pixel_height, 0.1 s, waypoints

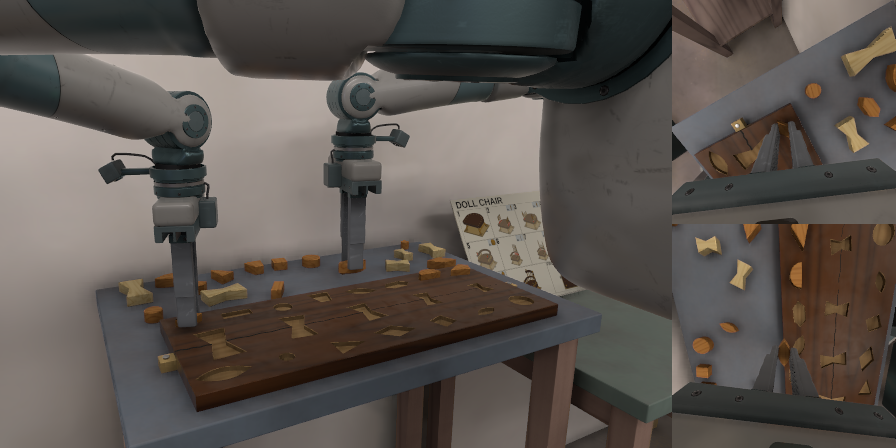R 28 254 815, 0 100 0, 29 0 -96, 21. L -200 284 659, 0 100 1, -14 -1 99, 17. Base. Camera 318, 0 23 97, 100 0 0

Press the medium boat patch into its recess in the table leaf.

R355261064500523500489 L188314032499500500491 B500500500
